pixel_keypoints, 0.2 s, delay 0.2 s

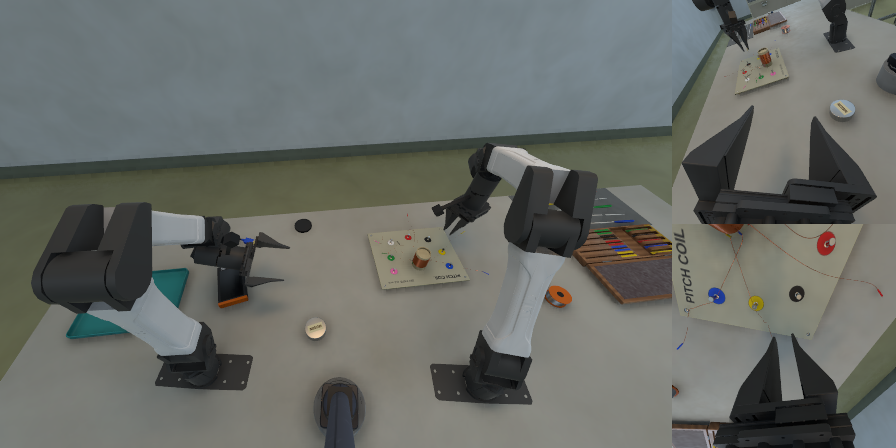R 340 17 778, -4 65 76, -54 -66 53, 20. L -128 93 617, 94 21 26, -13 95 -30, 75. Camera 645, 0 -68 -73

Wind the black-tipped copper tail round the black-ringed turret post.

R610445513602489525591478519 L393543500
